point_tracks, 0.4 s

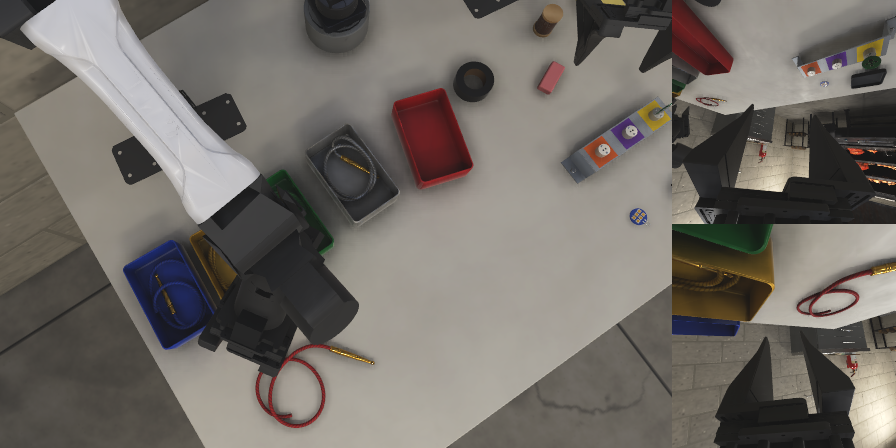R -103 140 637, -33 76 56, 92 40 0, 41. L 331 -198 600, -6 74 67, 99 13 -6, 75. Camera 720, -1 -20 -98
0: (278.8, 265.7, 0.570)
1: (231.8, 323.3, 0.637)
2: (275.7, 342.2, 0.638)
10: (660.1, -53.6, 0.521)
11: (652.1, 61.9, 0.598)
12: (571.0, 53.4, 0.603)

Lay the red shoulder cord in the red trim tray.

0: (296.4, 302.3, 0.584)
1: (245.8, 351.0, 0.653)
2: (286.1, 374.7, 0.649)
10: (660.2, -53.7, 0.520)
11: (652.3, 62.0, 0.597)
12: (571.1, 53.5, 0.603)
